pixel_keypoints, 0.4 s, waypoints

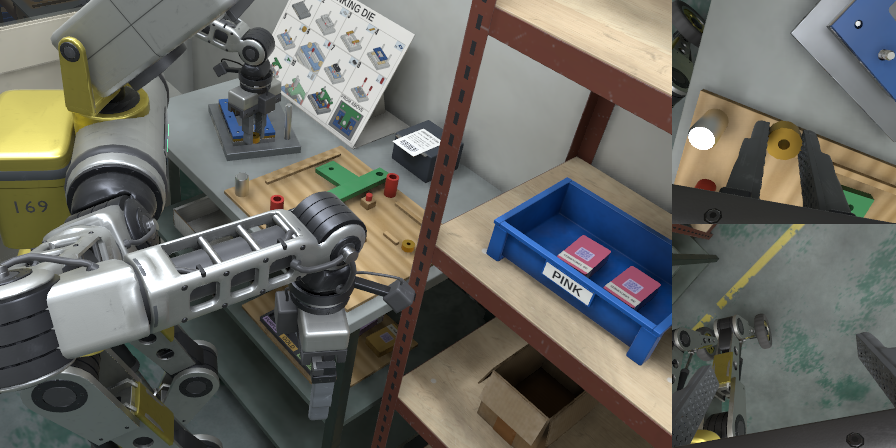R -29 165 839, -10 76 65, 16 65 -74, 110. L -177 -192 1565, -10 76 64, 65 -44 62, 24. Base. Camera 985, 10 -76 -65

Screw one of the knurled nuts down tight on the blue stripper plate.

R483603500 L409236567410304560407310569 B500500500
